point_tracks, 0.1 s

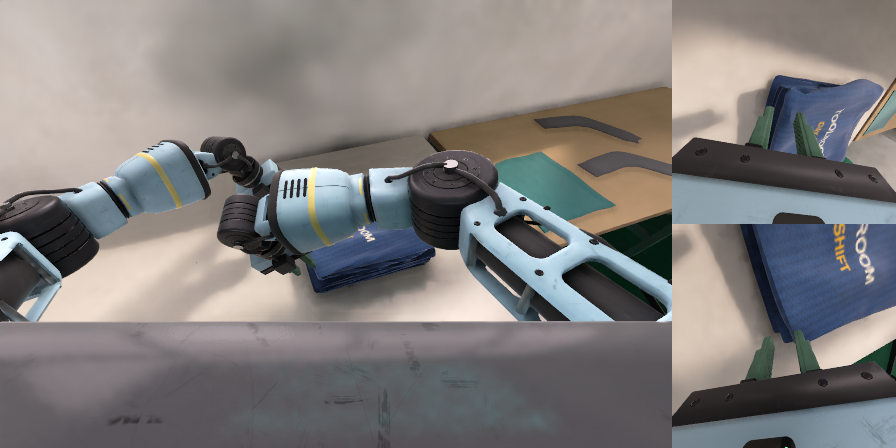R -73 96 587, 37 47 80, 88 -45 -14, 29. L -140 -59 709, 46 43 78, 83 -52 -21, 30. Base. Head 0 52. Camera 1431, 0 -62 -79
0: (273.0, 243.5, 0.491)
1: (293.4, 270.0, 0.591)
2: (312.2, 260.6, 0.584)
10: (252.3, 176.4, 0.616)
11: (290.8, 196.4, 0.704)
12: (276.5, 206.1, 0.714)
base: (0.000, 0.000, 0.000)
head: (0.000, 0.908)

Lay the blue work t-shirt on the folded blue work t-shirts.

0: (272.2, 241.9, 0.486)
1: (289.4, 270.2, 0.585)
2: (309.0, 261.3, 0.581)
10: (251.3, 174.0, 0.610)
11: (288.2, 196.5, 0.700)
12: (273.1, 205.6, 0.708)
